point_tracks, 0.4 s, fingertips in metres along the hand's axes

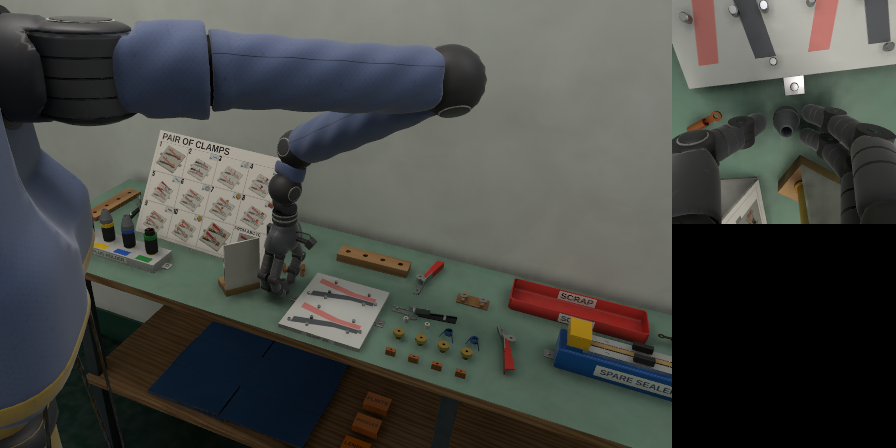R -131 147 1419, -6 87 49, -53 39 -75, 38, tips 0 -31 176, 15 29 178, -15 30 178. Base. Camera 863, 6 -87 -49
0: (283.4, 240.8, 1.360)
1: (289.6, 276.1, 1.441)
2: (275.7, 287.0, 1.397)
3 thumb: (0.000, -0.031, 0.176)
4 index: (0.015, 0.029, 0.178)
5 middle: (-0.015, 0.030, 0.178)
base: (0.000, 0.000, 0.000)

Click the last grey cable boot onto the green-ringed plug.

0: (283.7, 242.4, 1.362)
1: (289.7, 277.6, 1.443)
2: (276.1, 288.4, 1.400)
3 thumb: (0.000, -0.029, 0.177)
4 index: (0.015, 0.027, 0.178)
5 middle: (-0.015, 0.028, 0.178)
